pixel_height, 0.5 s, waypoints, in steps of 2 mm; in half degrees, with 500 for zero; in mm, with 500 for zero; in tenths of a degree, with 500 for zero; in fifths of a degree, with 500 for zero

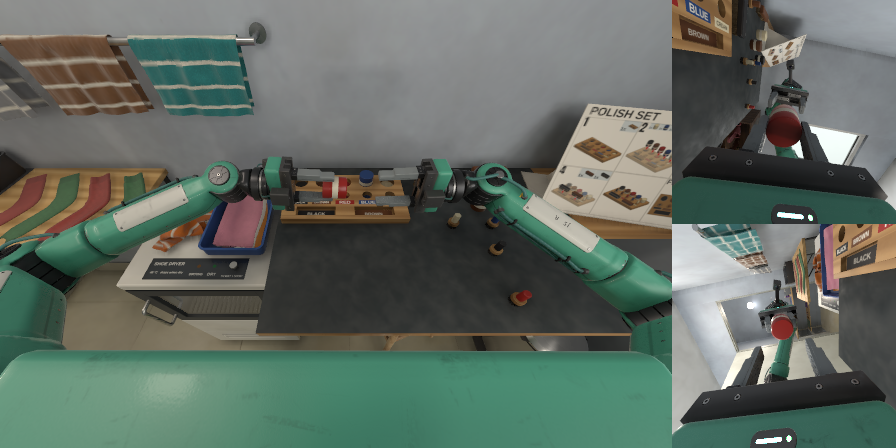R 99 328 348, -100 5 0, 5 100 0, 62. L -17 327 354, 100 6 0, 6 -100 1, 46. Base. Head 0 52. Camera 1393, 0 79 61, 100 0 0

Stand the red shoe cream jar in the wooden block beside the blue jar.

R426192523500499433500 L320181519500500566494 B500500500
